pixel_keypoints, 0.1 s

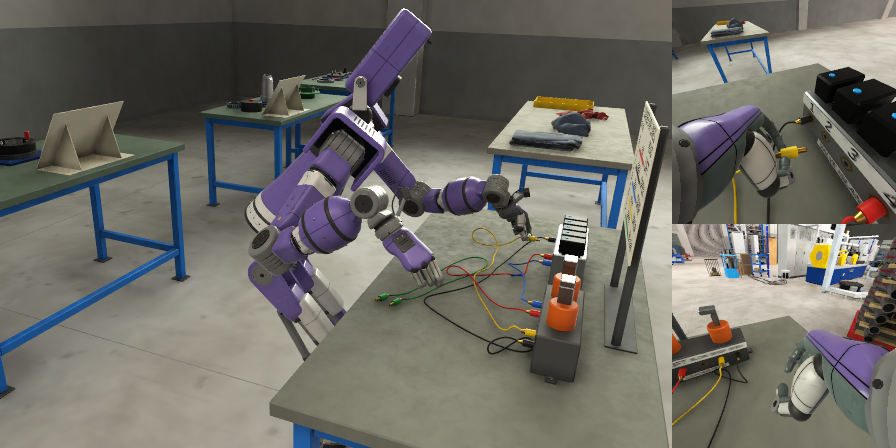R 210 125 1282, 44 75 49, 39 34 -86, 10, tips 18 29 106, 18 65 108, 6 43 74, -10 40 66. L 604 54 1855, 34 94 4, -45 20 -87, 3, tips 18 -33 106, 19 -58 108, 7 -45 63, -10 -44 55. Base. Camera 739, 3 -94 -35

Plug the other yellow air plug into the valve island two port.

R574524500t500500500i500500500m500500500r500500500 L684477498697530502697529498t501485492i502514492m500500500r500500500 B500500500
